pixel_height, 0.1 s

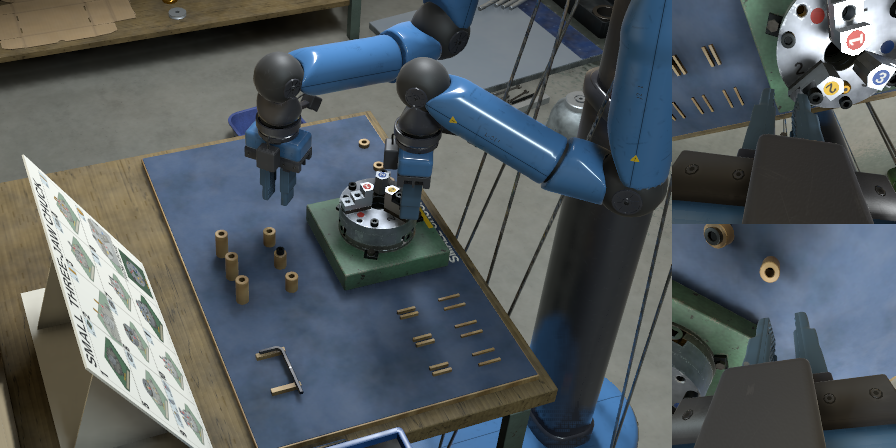R -52 1163 1391, 0 100 0, -91 0 41, 22. L 153 1109 1304, 0 100 0, 8 0 100, 20. Base. Camera 1250, 2 66 75, 100 -4 0

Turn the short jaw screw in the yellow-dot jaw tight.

R276192085500500500500 L392201140500500500501 B499501501
